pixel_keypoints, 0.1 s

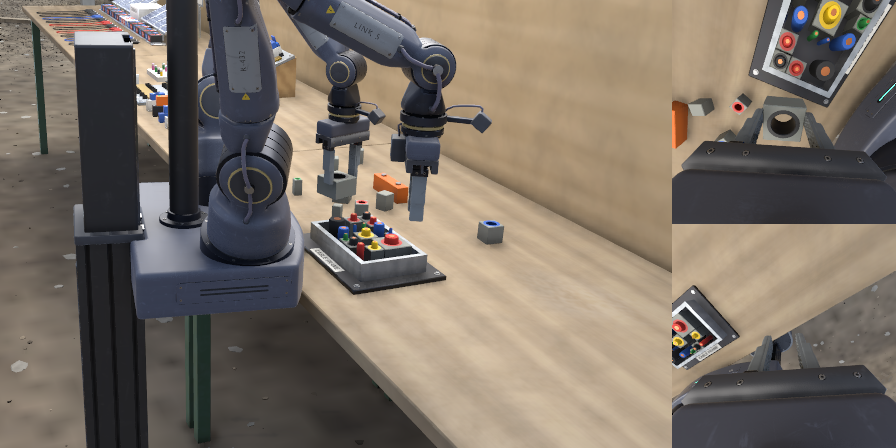R 123 -24 1359, -5 93 35, -3 35 -94, 33. L 10 -103 1849, -5 93 36, -73 21 -65, 58. Base. Camera 1534, 5 -93 -35

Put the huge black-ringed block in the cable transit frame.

R585363500 L508350478490438482518431475
